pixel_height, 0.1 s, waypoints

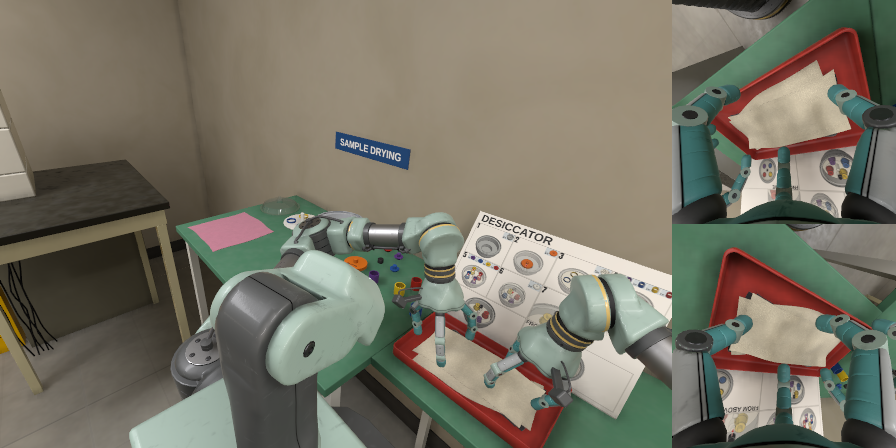R 349 524 427, -19 96 21, -62 -28 73, 80, tips 0 -48 147, 42 24 147, -42 24 147. L 244 525 523, 15 97 -17, -64 23 74, 108, tips 0 62 147, 53 -31 147, -54 -31 147. Base. Camera 616, 1 44 90, 100 -3 0

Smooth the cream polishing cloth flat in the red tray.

R504381080512500510499i500500500m500500500 L443349078491500492499t500500500i500500500m500500501 B499501500
